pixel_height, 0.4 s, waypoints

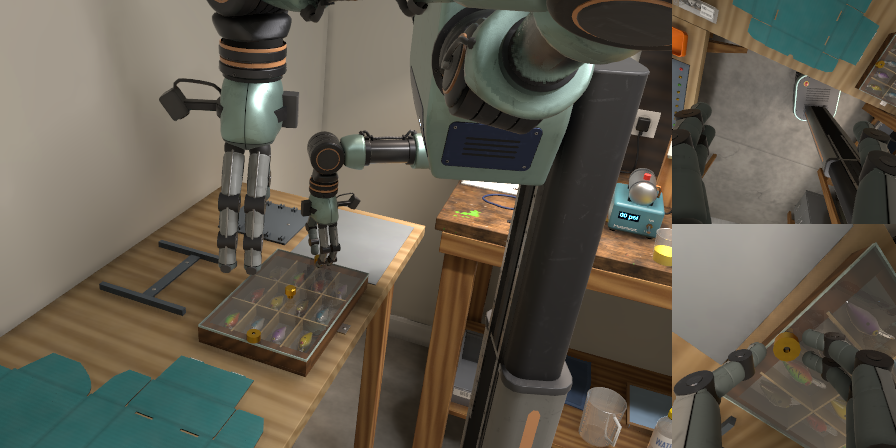R 12 708 1210, 0 100 0, 42 0 -91, 33, tips 0 -25 145, 12 25 146, -12 25 147. L -64 303 579, 0 100 0, 3 0 100, 126, tips 0 75 145, 12 -74 147, -12 -74 147. Base. Camera 763, 3 46 89, 100 -7 0

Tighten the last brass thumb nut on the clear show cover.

R318254054500396500498t500502500i500500500m500498500 L251219461 B500500500
